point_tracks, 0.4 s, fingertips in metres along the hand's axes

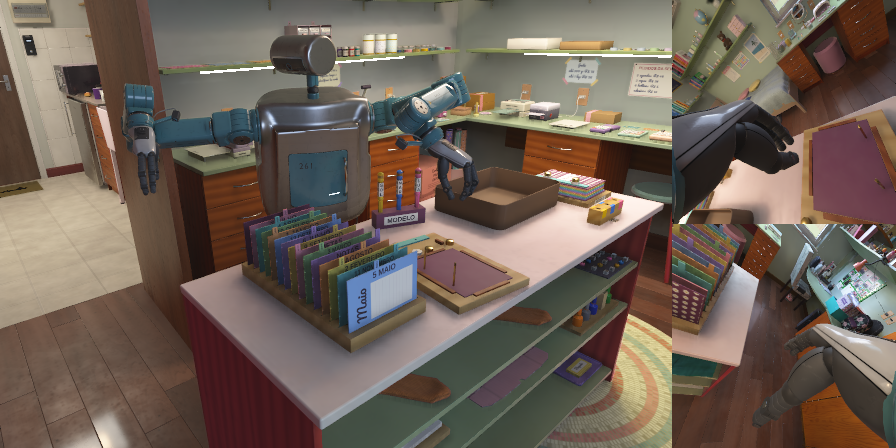R -460 -106 1176, 3 93 38, 23 36 -90, 96, tips 15 -12 123, 21 106 124, 4 106 125. L 296 -72 1141, 13 94 32, -87 -5 49, 13, tips 15 -33 124, 21 -60 125, 4 -61 125. Base. Camera 1385, -3 -92 -38
0: (143.6, 133.4, 1.130)
1: (155.0, 174.7, 1.228)
2: (149.2, 187.8, 1.123)
3 thumb: (0.015, -0.012, 0.123)
4 index: (0.021, 0.106, 0.124)
5 middle: (0.004, 0.106, 0.125)
10: (453.6, 144.9, 1.103)
11: (449.5, 193.5, 1.149)
12: (462.9, 193.7, 1.133)
13 thumb: (0.015, -0.033, 0.124)
14 index: (0.021, -0.060, 0.125)
15 middle: (0.004, -0.061, 0.125)
base: (0.000, 0.000, 0.000)

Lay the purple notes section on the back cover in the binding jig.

0: (143.6, 133.3, 1.131)
1: (155.0, 174.6, 1.229)
2: (149.2, 187.7, 1.124)
10: (453.5, 144.7, 1.103)
11: (449.3, 193.2, 1.150)
12: (463.0, 193.4, 1.133)
14 index: (0.021, -0.061, 0.126)
base: (0.025, -0.015, -0.211)
